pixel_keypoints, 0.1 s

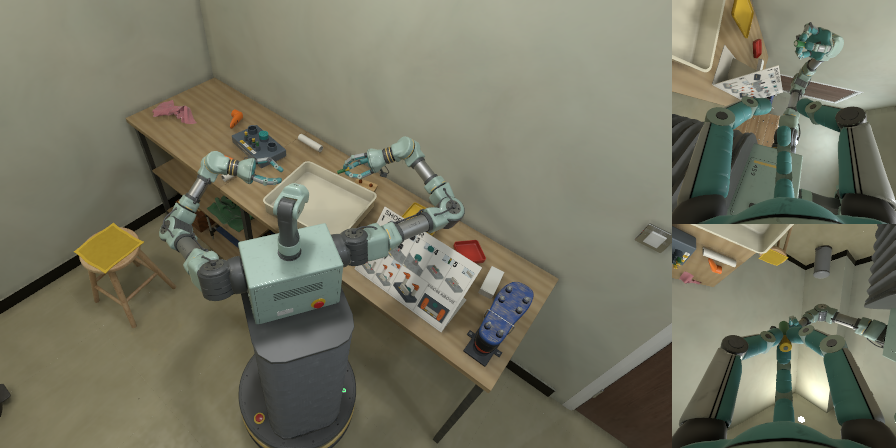R 46 -211 1617, -91 27 30, -18 41 -89, 7, tips 0 -10 146, 11 6 146, -11 6 146. L -215 -177 1569, 97 18 14, 20 -97 -15, 34, tips 0 25 146, 22 -13 147, -22 -13 147. Base. Camera 1429, 5 -66 -75

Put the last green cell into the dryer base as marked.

R528402482497409477497415471t500519489i474485480m525486481 L419416498451411490451429489t500500500i500500500m500500500 B500500500
